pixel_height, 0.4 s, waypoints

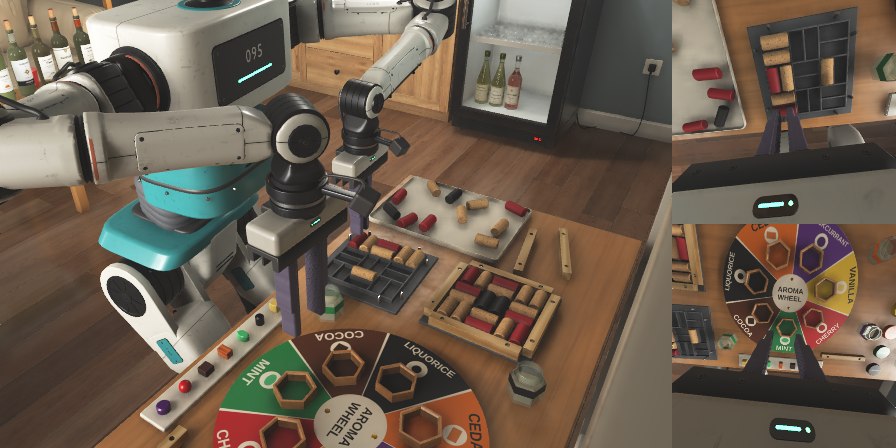R -46 501 552, 0 100 0, -59 0 -81, 40. L 40 615 933, 0 100 0, -52 0 -85, 12. Base. Camera 668, -1 55 84, 100 1 0

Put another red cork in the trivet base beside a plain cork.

R303313167 L403204058499529500540 B500500500
